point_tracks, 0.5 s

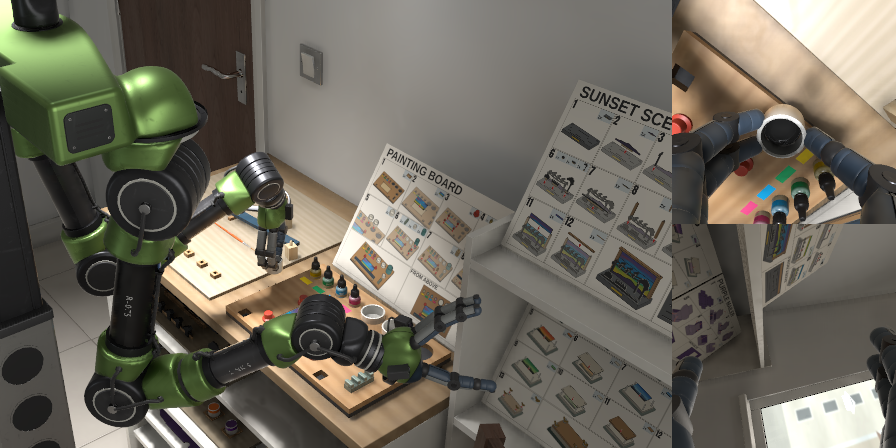R 207 179 1316, 97 -14 -21, -23 -85 -47, 126, tips 0 -75 146, 12 74 147, -12 74 147. L -131 72 1916, -2 87 49, 29 -46 84, 29, tips 0 23 145, 12 -23 147, -12 -23 146. Base. Camera 1952, 1 -86 -51
0: (396.6, 355.4, 1.341)
1: (485.1, 384.6, 1.351)
2: (469.7, 305.6, 1.281)
3: (0.000, -0.075, 0.146)
4: (0.012, 0.074, 0.147)
5: (-0.012, 0.074, 0.147)
10: (272.1, 206.9, 1.857)
11: (276.9, 251.1, 1.937)
12: (268.9, 262.6, 1.895)
13: (0.000, 0.023, 0.145)
14: (0.012, -0.023, 0.147)
15: (-0.012, -0.023, 0.146)
base: (0.000, 0.000, 0.000)

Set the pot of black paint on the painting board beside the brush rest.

0: (396.7, 355.6, 1.341)
1: (485.2, 384.8, 1.350)
2: (469.9, 305.9, 1.281)
10: (318.6, 236.2, 1.761)
11: (320.2, 283.4, 1.834)
12: (316.4, 292.6, 1.804)
13: (0.000, 0.014, 0.143)
14: (0.012, -0.014, 0.144)
15: (-0.012, -0.016, 0.144)
